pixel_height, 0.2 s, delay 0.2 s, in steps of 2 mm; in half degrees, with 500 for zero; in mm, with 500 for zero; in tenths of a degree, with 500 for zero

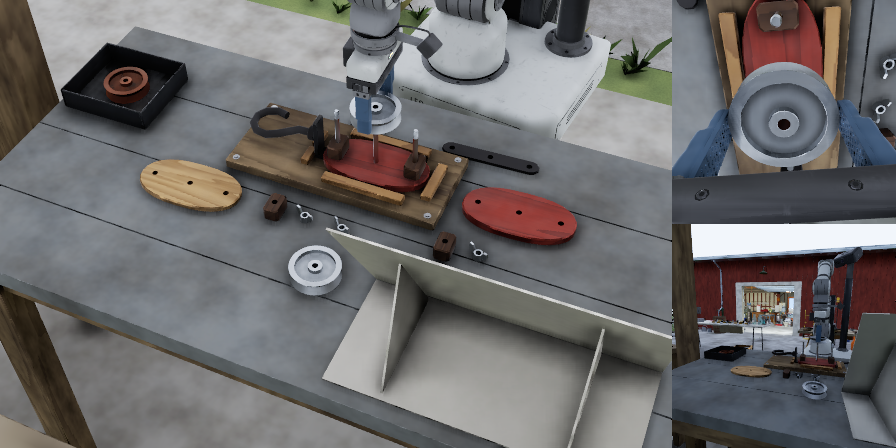R 25 966 1134, 0 100 0, -39 0 -92, 79. Base. Camera 1932, -3 73 68, 100 4 0

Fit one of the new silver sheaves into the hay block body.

R374110479500500500488 B500500500
